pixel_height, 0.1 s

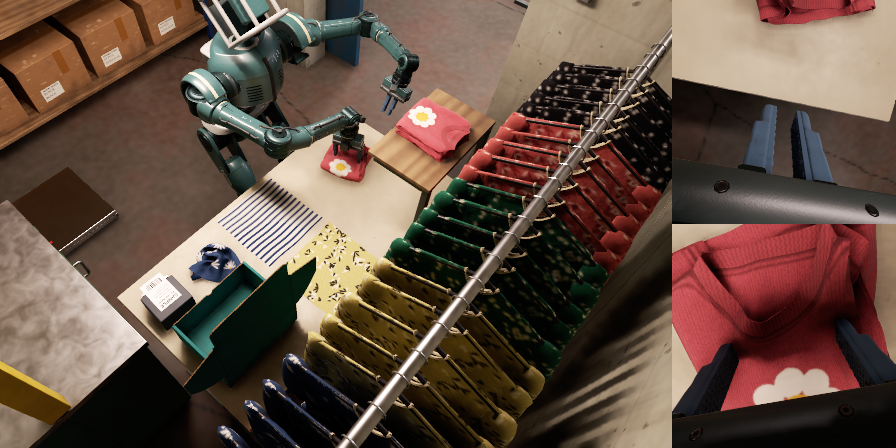R 85 1472 1255, 1 100 1, 92 0 -38, 85. L 237 1379 1411, -28 94 -20, -75 -9 65, 15. Base. Camera 1501, 2 84 54, 100 -3 0

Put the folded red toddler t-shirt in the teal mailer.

R346155026 L386109122 B500500500
